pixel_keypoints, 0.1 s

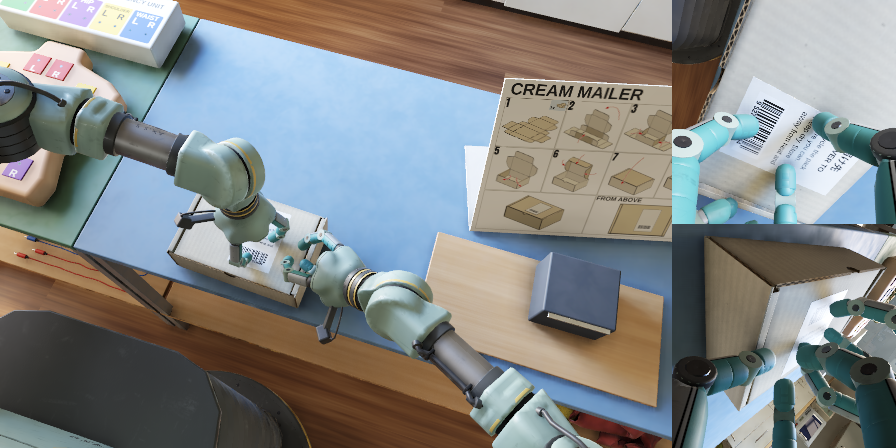R -59 58 873, -61 -22 76, -47 -68 -57, 21, tips 0 -16 145, 17 10 146, -17 10 146. L -141 27 895, 0 40 92, -64 -71 30, 48, tips 0 34 148, 27 -16 147, -28 -15 147. Base. Camera 921, 1 -40 -92

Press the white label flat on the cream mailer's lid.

R508583502471564504457537500t500490504i500500500m500501500 L406479502406504501427544502t500498499i500500500m502498499 B500500500
